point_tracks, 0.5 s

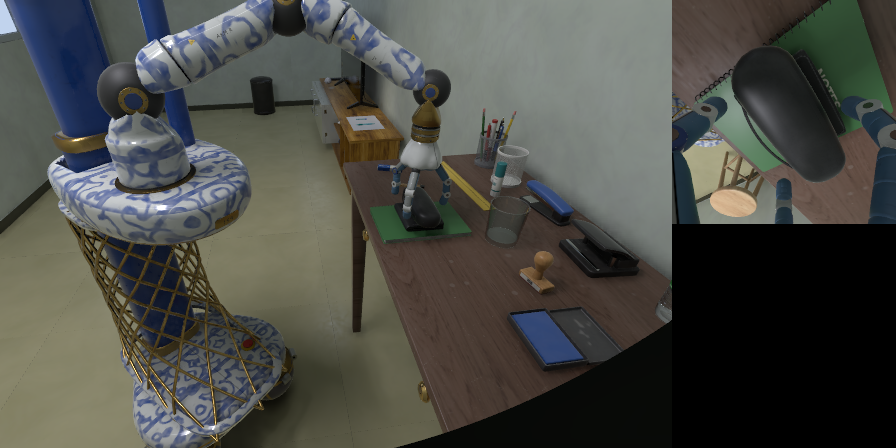R 187 -56 878, -2 85 52, 57 44 -69, 118, tips 0 -67 147, 59 33 147, -58 33 147. Camera 501, -1 -84 -55
0: (421.4, 150.6, 0.815)
1: (394.2, 188.2, 0.926)
2: (436.4, 211.4, 0.830)
3: (0.000, -0.067, 0.147)
4: (0.059, 0.033, 0.147)
5: (-0.058, 0.033, 0.147)

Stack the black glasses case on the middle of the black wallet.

0: (414.0, 114.1, 0.771)
1: (386.2, 158.1, 0.882)
2: (430.0, 179.1, 0.786)
4: (0.058, 0.033, 0.147)
